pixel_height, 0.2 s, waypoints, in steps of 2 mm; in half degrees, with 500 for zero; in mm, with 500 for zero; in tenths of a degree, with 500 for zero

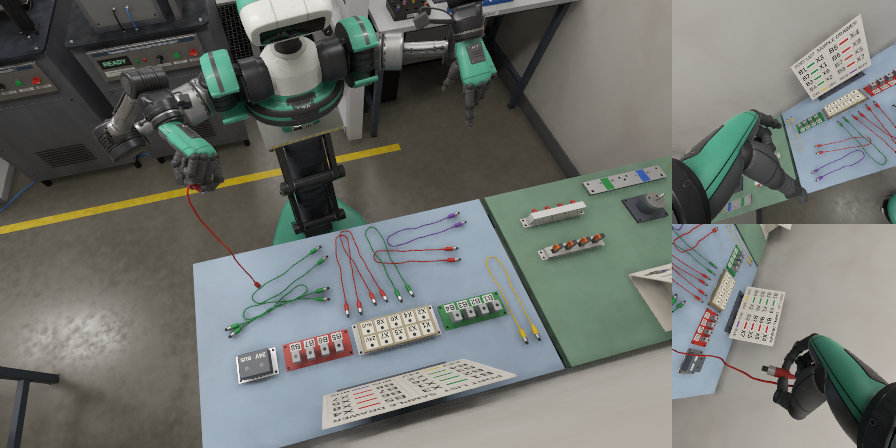R -297 601 398, -17 70 -70, 97 0 -24, 3, tips 17 33 106, 19 57 109, 7 45 63, -10 43 56, -22 42 51. L 264 610 636, -1 100 0, -34 0 94, 72, tips 15 12 123, 16 -105 124, 6 -44 75, -10 -40 66, -21 -39 59. Base. Camera 2021, -3 88 47, 100 3 0

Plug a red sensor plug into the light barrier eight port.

R196191710500500500497t500506497i501492496r500500500l500500500 L457103706500500500499t500500500i501500500m500500501r500500501l500500500
